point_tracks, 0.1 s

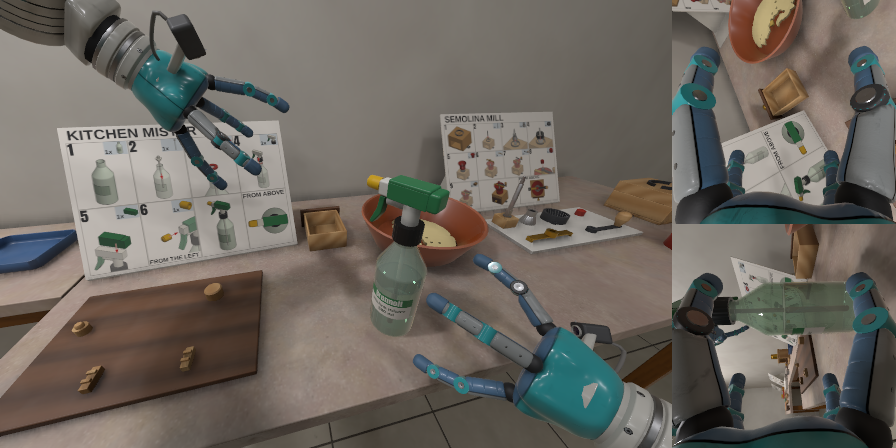R 142 107 271, -62 -35 70, -53 85 -4, 126, tips 0 -71 123, 71 0 123, 0 71 123, -70 0 123. L -125 -112 322, 64 43 64, 34 59 -73, 126, tips 0 73 123, 73 0 123, 0 -73 123, -73 0 123. Base. Head 12 31. Camera 329, 0 -86 -52
0: (594.6, 402.3, 0.186)
1: (483.0, 259.8, 0.274)
2: (421.2, 363.9, 0.268)
3: (0.000, -0.071, 0.123)
4: (0.071, 0.000, 0.123)
5: (0.000, 0.071, 0.123)
6: (-0.070, 0.000, 0.123)
10: (150.7, 73.7, 0.245)
11: (251.4, 165.8, 0.269)
12: (245.5, 130.3, 0.375)
13: (0.000, 0.073, 0.123)
14: (0.073, 0.000, 0.123)
15: (0.000, -0.073, 0.123)
16: (-0.073, 0.000, 0.123)
base: (0.000, 0.000, 0.000)
head: (0.208, 0.541)

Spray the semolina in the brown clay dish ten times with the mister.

0: (658.6, 429.7, 0.161)
1: (513.1, 262.6, 0.248)
2: (445.3, 377.7, 0.242)
6: (-0.069, 0.000, 0.123)
10: (150.7, 73.9, 0.245)
11: (251.4, 165.9, 0.269)
12: (245.5, 130.3, 0.375)
15: (0.000, -0.072, 0.123)
head: (0.209, 0.541)
